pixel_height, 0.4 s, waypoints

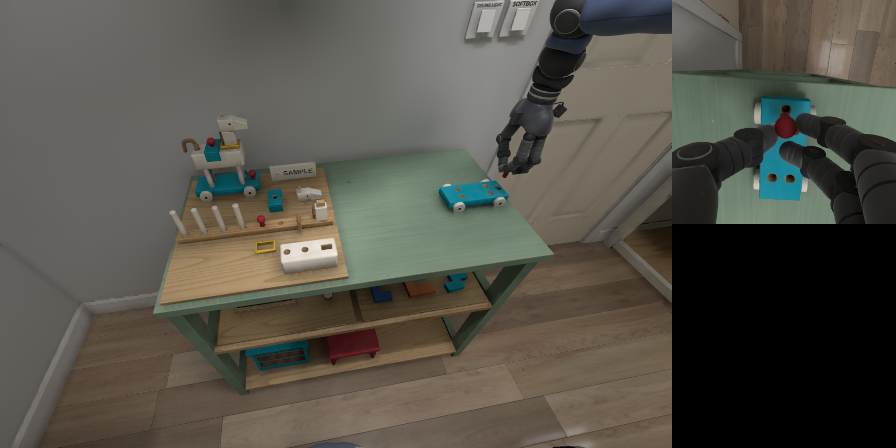R 465 471 664, 0 100 0, 17 0 -99, 8, tips 0 -17 177, 15 20 178, -15 6 176. Camera 589, 0 73 68, 100 1 0

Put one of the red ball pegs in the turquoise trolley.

R505165112500499498492t500503499i500494498m500500500
